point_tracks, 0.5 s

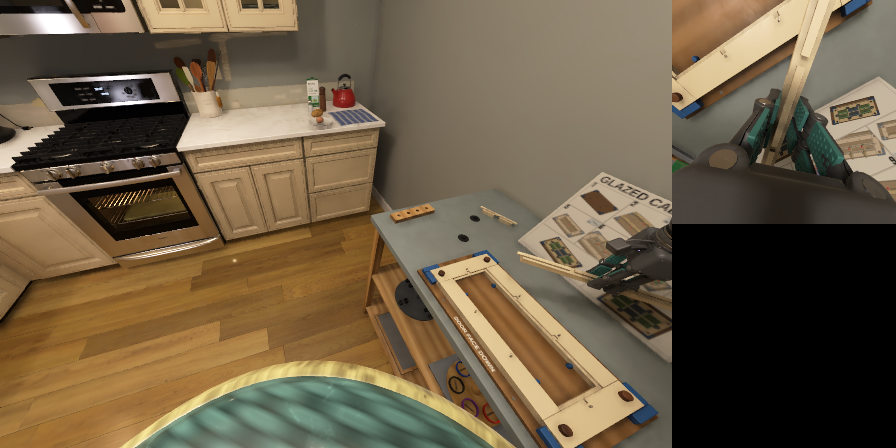R 631 131 524, 6 64 77, 47 -70 54, 19. Base. Camera 618, 0 -73 -68
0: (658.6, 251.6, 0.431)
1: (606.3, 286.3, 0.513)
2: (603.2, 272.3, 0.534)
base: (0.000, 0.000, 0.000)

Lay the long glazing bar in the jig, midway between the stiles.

0: (661.1, 252.5, 0.429)
1: (607.4, 285.2, 0.514)
2: (605.2, 274.6, 0.529)
base: (0.000, 0.000, 0.131)
